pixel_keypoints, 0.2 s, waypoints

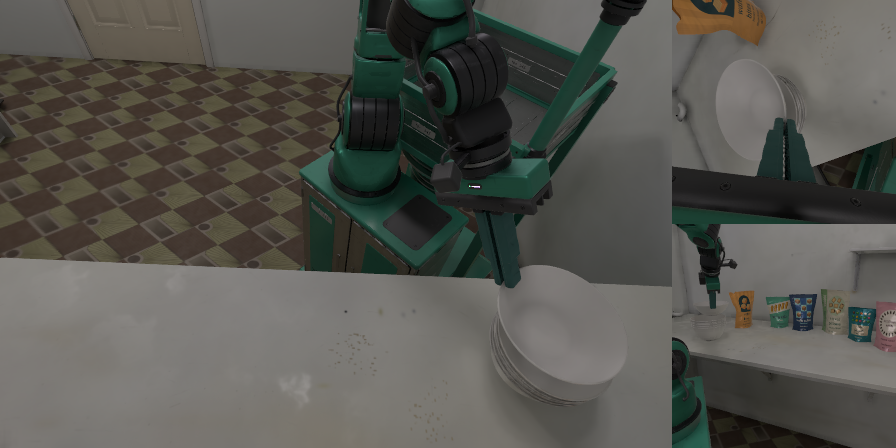R 236 71 520, 35 84 41, -60 -13 79, 4. Camera 626, 5 -62 -79

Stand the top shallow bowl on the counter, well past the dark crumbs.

R612450487639568491627563484
